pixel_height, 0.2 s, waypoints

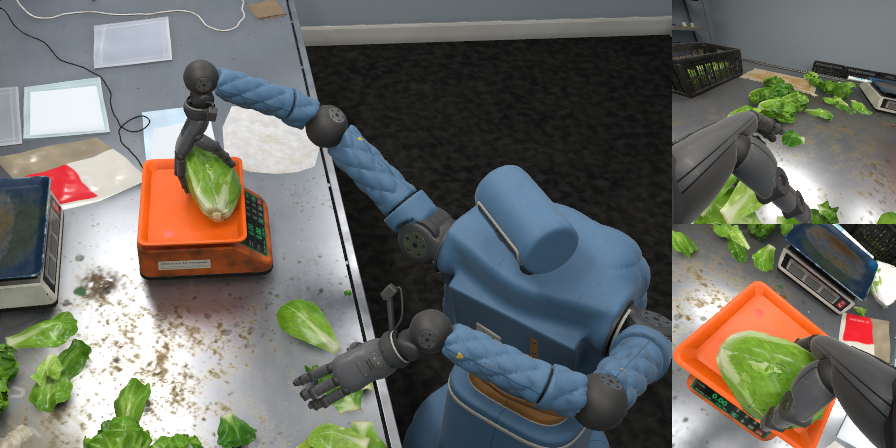R -219 1194 1603, 52 85 2, -84 52 -15, 89, tips 18 1 125, 30 111 120, 6 101 125, -18 109 119. L 40 1236 1087, -41 75 51, 73 -7 69, 96, tips 17 13 122, 29 -107 123, 6 -107 124, -18 -107 121. Camera 1382, 3 64 77, 100 -4 0

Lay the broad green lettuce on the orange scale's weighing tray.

R202172186500500500507t499479492i501514490m500516494r499512493 L327368146500500500500t500500500i500500500m500500500r500500500
